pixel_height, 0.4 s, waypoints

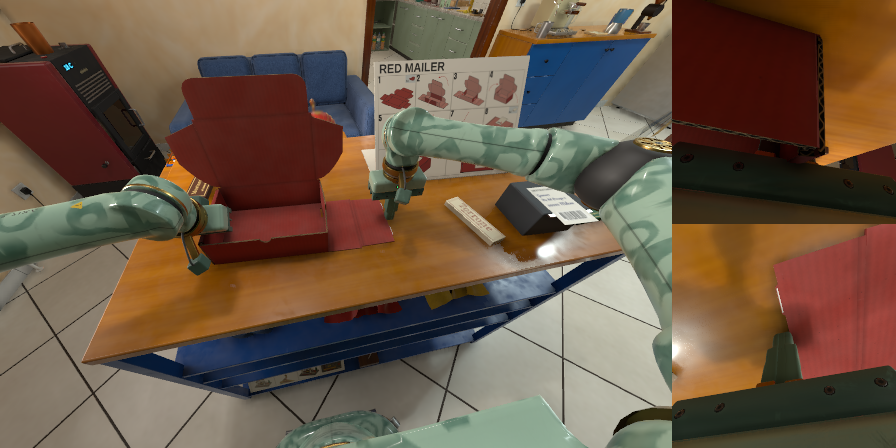R 132 404 389, 3 100 0, -99 3 -13, 0. L -267 392 334, -8 83 55, -99 0 -15, 9. Base. Head -11 49. Camera 418, 0 75 66, 100 0 0

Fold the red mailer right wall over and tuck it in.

R387210026499499513501 L220229017503500501491 B500500500
